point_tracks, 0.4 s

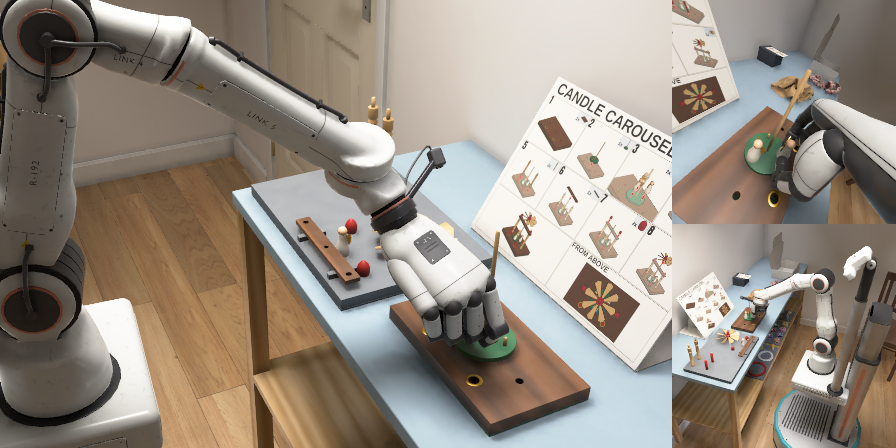R 185 155 1148, 24 79 57, 57 36 -74, 7, tips 25 45 154, 26 84 156, 9 64 89, -15 61 79, -31 60 72. Base. Camera 1609, 0 -85 -53
0: (454.2, 269.7, 1.079)
1: (460.9, 330.0, 1.158)
2: (474.4, 339.2, 1.138)
3: (0.025, 0.045, 0.154)
4: (0.026, 0.084, 0.156)
5: (0.009, 0.064, 0.089)
6: (-0.015, 0.061, 0.079)
7: (-0.031, 0.060, 0.072)
base: (0.000, 0.000, 0.000)

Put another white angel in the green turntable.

0: (453.8, 272.0, 1.081)
1: (462.2, 333.4, 1.157)
2: (472.1, 340.0, 1.142)
3: (0.024, 0.051, 0.152)
4: (0.027, 0.078, 0.153)
5: (0.009, 0.063, 0.089)
7: (-0.031, 0.060, 0.073)
